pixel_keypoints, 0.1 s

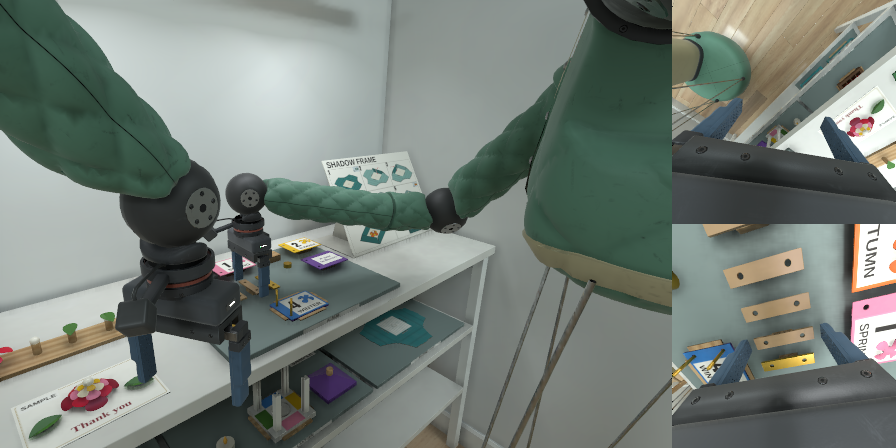R -195 134 882, -3 95 31, -69 -24 68, 97. L -163 176 435, -3 95 31, -96 -11 25, 110. Base. Camera 442, 3 -95 -31

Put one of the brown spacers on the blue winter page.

R412512500426596510403575492 L346588500 B500500500
